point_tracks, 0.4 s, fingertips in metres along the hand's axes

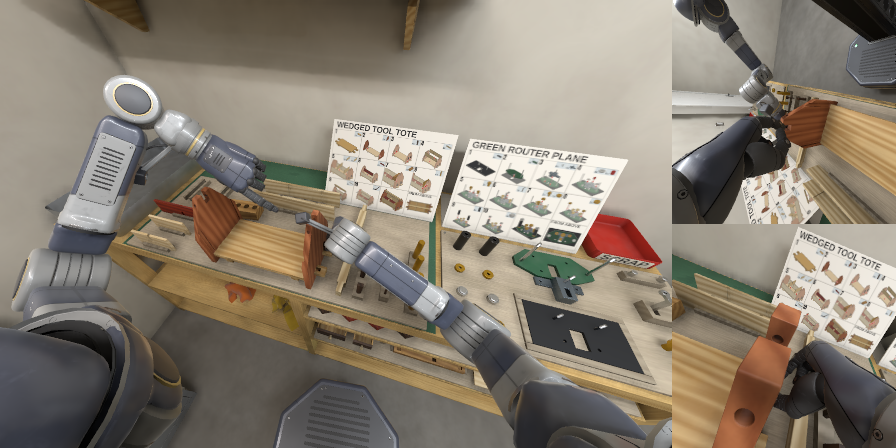R -16 54 661, -30 53 79, 33 -72 61, 11, tips 15 28 124, 16 66 126, 6 44 72, -10 41 64, -22 40 58. L -177 -79 514, 26 16 95, -78 -54 31, 0, tips 33 -78 94, 29 -110 122, 5 -40 64, -9 -37 59, -22 -37 55. Base. Head 9 49. Camera 624, 0 -66 -75
0: (343.0, 219.1, 0.566)
1: (327.8, 245.5, 0.651)
2: (331.5, 237.3, 0.670)
3 thumb: (0.015, 0.028, 0.124)
4 index: (0.016, 0.066, 0.126)
5 middle: (0.006, 0.044, 0.072)
6 ring: (-0.010, 0.041, 0.064)
7 little: (-0.022, 0.040, 0.058)
10: (217.8, 167.7, 0.400)
11: (254.6, 186.5, 0.517)
12: (260.5, 190.8, 0.511)
13 thumb: (0.033, -0.078, 0.094)
14 index: (0.029, -0.110, 0.122)
15 middle: (0.005, -0.040, 0.064)
16 ring: (-0.009, -0.037, 0.059)
17 little: (-0.022, -0.037, 0.055)
base: (0.000, 0.000, 0.000)
head: (0.151, 0.850)

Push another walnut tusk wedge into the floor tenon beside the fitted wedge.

0: (368.3, 221.2, 0.544)
1: (350.1, 247.9, 0.631)
2: (353.3, 239.0, 0.650)
4 index: (0.015, 0.065, 0.126)
5 middle: (0.006, 0.044, 0.074)
6 ring: (-0.010, 0.041, 0.065)
7 little: (-0.022, 0.040, 0.059)
10: (217.9, 167.7, 0.400)
11: (254.7, 186.5, 0.517)
12: (260.6, 190.8, 0.511)
14 index: (0.029, -0.110, 0.121)
16 ring: (-0.009, -0.037, 0.058)
17 little: (-0.021, -0.037, 0.055)
